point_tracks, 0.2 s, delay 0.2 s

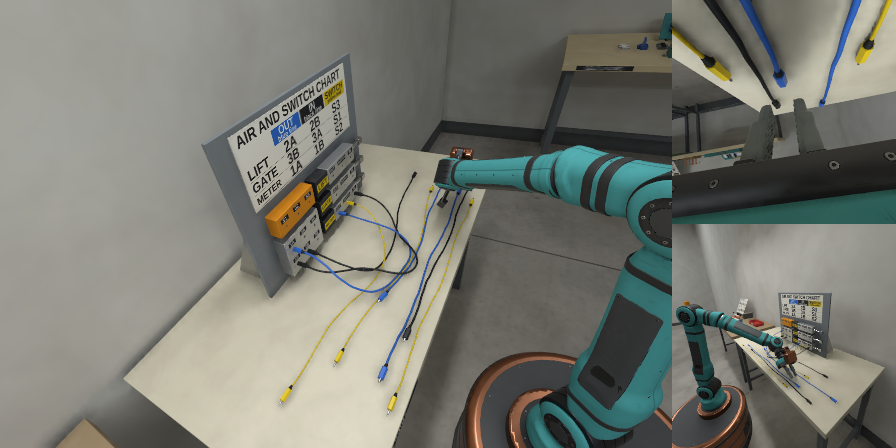R 434 -140 1139, 44 2 90, -87 -22 43, 22. Camera 756, -13 -75 -65
0: (453.7, 178.6, 1.031)
1: (463.6, 184.6, 1.130)
2: (451.4, 182.6, 1.148)

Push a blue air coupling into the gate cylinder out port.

0: (453.9, 182.3, 1.070)
1: (463.5, 187.7, 1.168)
2: (451.6, 185.7, 1.186)
